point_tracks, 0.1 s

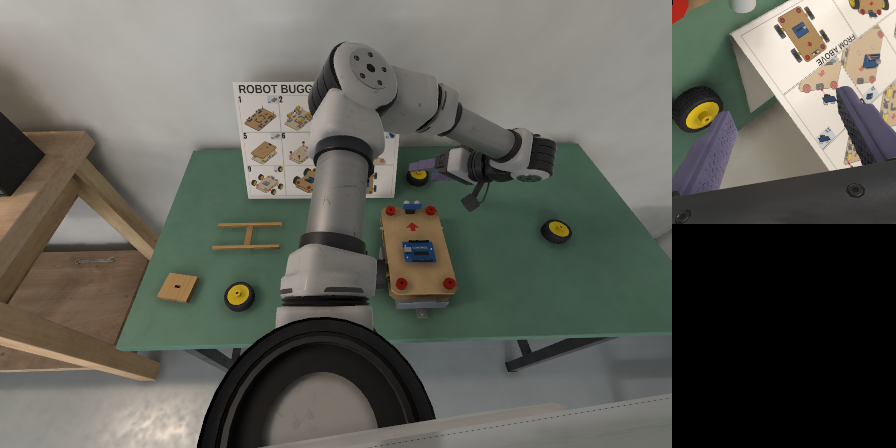R 215 -124 689, -59 -5 81, -79 -16 -59, 75. Base. Head -7 54. Camera 635, 0 -58 -81
0: (473.8, 165.4, 0.592)
1: (436.5, 176.3, 0.717)
2: (412.1, 165.5, 0.661)
base: (0.000, 0.000, 0.000)
head: (-0.128, 0.948)

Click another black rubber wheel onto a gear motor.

0: (475.0, 168.0, 0.643)
1: (441.0, 164.1, 0.764)
2: (417.6, 167.9, 0.712)
